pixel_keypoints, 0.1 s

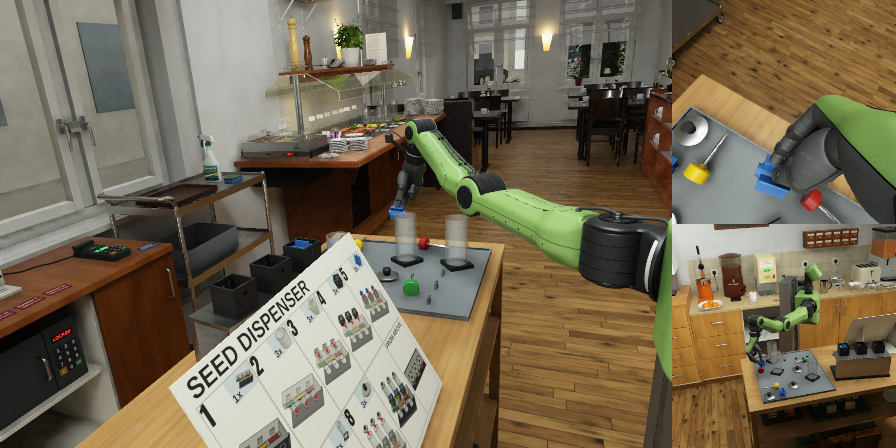R 181 -55 1382, -33 95 -2, 28 12 95, 0, tips 15 39 124, 24 52 125, 7 53 125, -10 41 57. Base. Camera 519, -8 -95 -30

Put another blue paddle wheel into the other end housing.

R574411499561468499562470499t501513495i498493498m499495497r500501498 B500500500
